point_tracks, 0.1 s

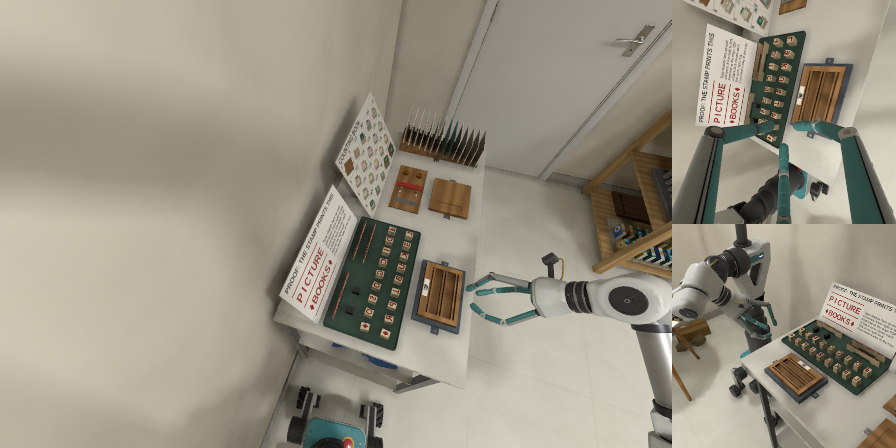R 354 183 728, -53 20 83, 61 77 20, 34, tips 0 -23 200, 20 11 200, -20 12 200. Camera 936, -1 -55 -84
0: (525.3, 295.6, 0.629)
1: (469.0, 287.4, 0.723)
2: (479.8, 302.6, 0.734)
3: (0.000, -0.023, 0.200)
4: (0.020, 0.011, 0.200)
5: (-0.020, 0.012, 0.200)

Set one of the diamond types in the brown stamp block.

0: (502.7, 281.2, 0.653)
1: (449.6, 279.2, 0.740)
2: (461.8, 289.3, 0.759)
5: (-0.020, 0.011, 0.200)
